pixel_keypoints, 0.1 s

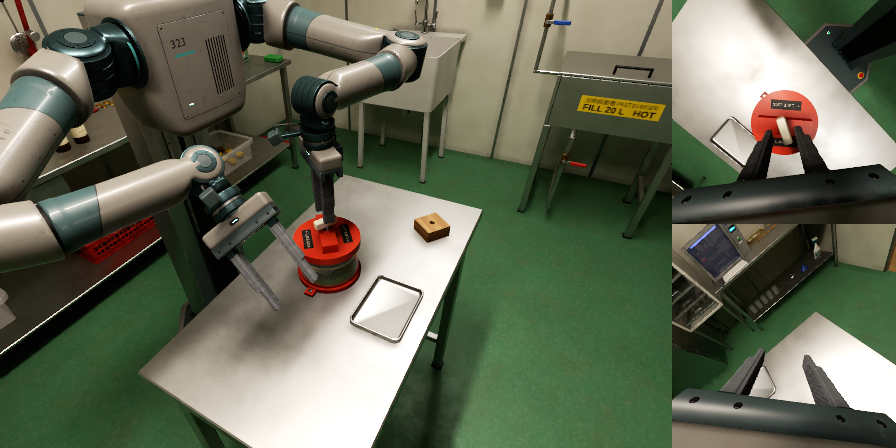R -75 113 673, 62 79 4, -78 61 11, 70. L -25 -28 874, 5 79 61, -38 -55 74, 40. Camera 700, -5 -79 -62

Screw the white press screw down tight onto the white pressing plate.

R414515500 L484412503483472503493493503
